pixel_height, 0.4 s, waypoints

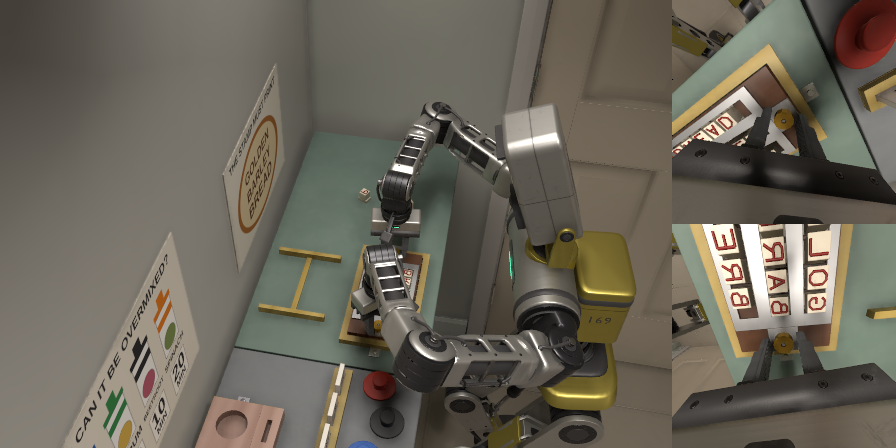R 117 1339 1223, 1 100 0, -100 1 8, 34. L 71 1339 1010, 0 100 0, -86 0 -51, 34. Base. Camera 1382, -1 71 70, 100 2 0

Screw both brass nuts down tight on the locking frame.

R393250043500391500500 L377323043500391500500 B500500500
